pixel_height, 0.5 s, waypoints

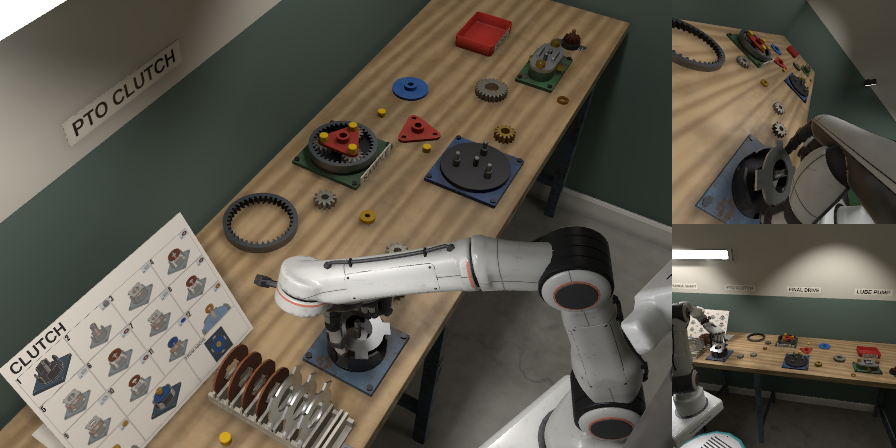R 40 1186 835, 15 99 -8, 54 -2 84, 67, tips 21 7 176, 21 126 178, 9 64 89, -15 60 80, -31 59 72. Base. Camera 1275, 0 73 68, 100 0 0

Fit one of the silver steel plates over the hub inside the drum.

R355327072500500500485t500503500i500497500m500500500r500500500l501500501 B500500500
